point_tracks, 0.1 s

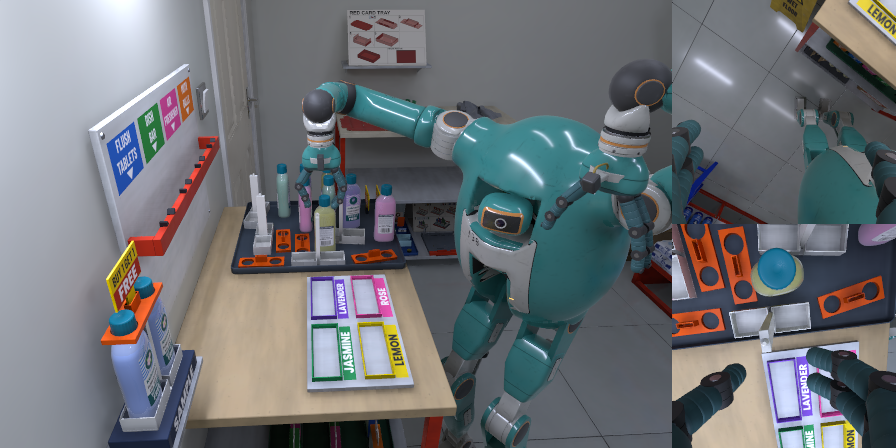R -30 -55 1111, 3 88 48, 100 -2 -3, 48, tips 0 -39 146, 12 26 147, -12 26 147. L 403 25 712, 0 88 48, -58 -39 71, 126, tips 0 75 145, 12 -74 147, -12 -74 147. Base. Camera 676, 0 -88 -47
0: (320.2, 154.1, 1.054)
1: (308.8, 200.9, 1.112)
2: (336.5, 200.2, 1.110)
3: (0.000, -0.039, 0.146)
4: (0.012, 0.026, 0.147)
5: (-0.012, 0.026, 0.147)
10: (613.9, 167.3, 0.655)
11: (548.6, 220.9, 0.765)
12: (640.7, 259.5, 0.660)
13: (0.000, 0.075, 0.145)
14: (0.012, -0.074, 0.147)
15: (-0.012, -0.074, 0.147)
base: (0.000, 0.000, 0.000)

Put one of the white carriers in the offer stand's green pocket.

0: (314.9, 155.5, 1.072)
1: (306.8, 201.6, 1.129)
2: (328.2, 200.5, 1.130)
3: (0.000, -0.027, 0.146)
4: (0.012, 0.021, 0.147)
5: (-0.012, 0.021, 0.147)
10: (613.7, 167.9, 0.655)
11: (548.5, 221.5, 0.765)
12: (640.7, 260.1, 0.660)
